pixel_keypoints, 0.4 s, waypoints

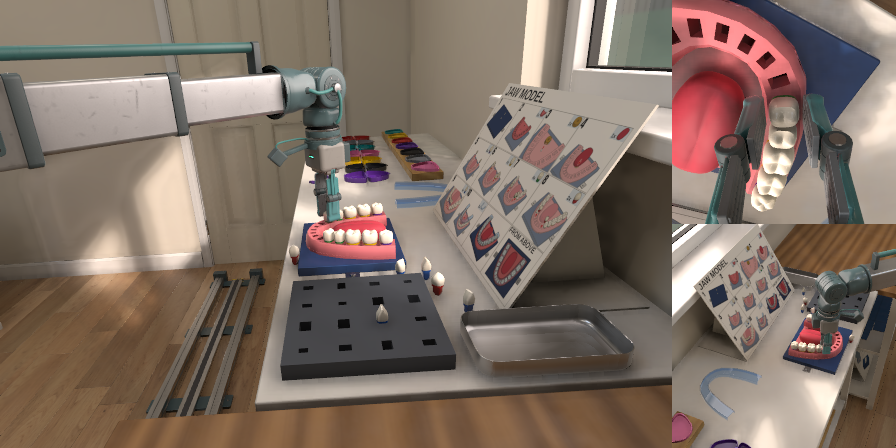R -15 -26 846, 6 93 36, -49 -29 83, 26. Base. Camera 338, -6 -93 -36

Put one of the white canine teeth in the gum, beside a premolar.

R485354482
